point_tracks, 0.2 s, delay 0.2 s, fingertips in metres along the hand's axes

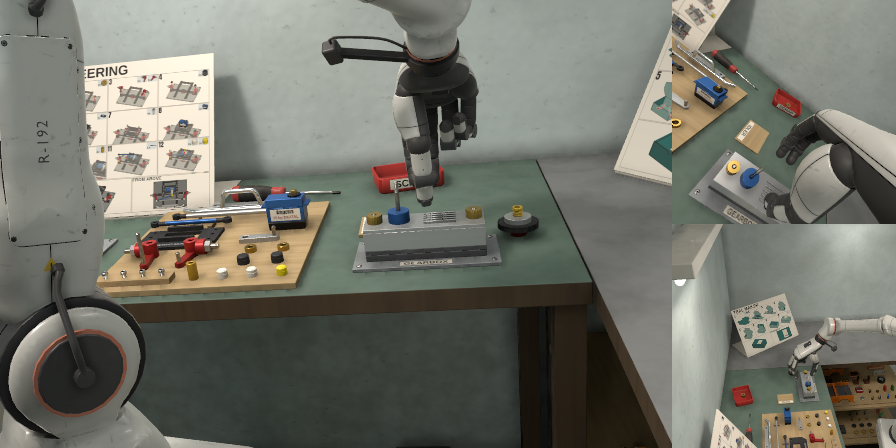R 121 -59 997, 12 93 35, 10 -37 93, 59, tips 21 27 176, 34 107 178, 9 107 178, -14 57 93, -31 56 83. Base. Camera 400, -11 -93 -34
0: (416.2, 93.9, 0.955)
1: (423.4, 189.5, 0.961)
2: (422.6, 171.6, 1.034)
3 thumb: (0.021, 0.027, 0.176)
4 index: (0.034, 0.107, 0.178)
5 middle: (0.009, 0.107, 0.178)
6 ring: (-0.014, 0.057, 0.093)
7 little: (-0.031, 0.056, 0.083)
base: (0.000, 0.000, 0.000)

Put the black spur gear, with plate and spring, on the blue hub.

0: (492.2, 90.5, 0.966)
1: (498.5, 185.1, 0.972)
2: (493.6, 167.5, 1.045)
3 thumb: (0.021, 0.026, 0.177)
4 index: (0.034, 0.107, 0.177)
5 middle: (0.008, 0.107, 0.178)
7 little: (-0.030, 0.056, 0.084)
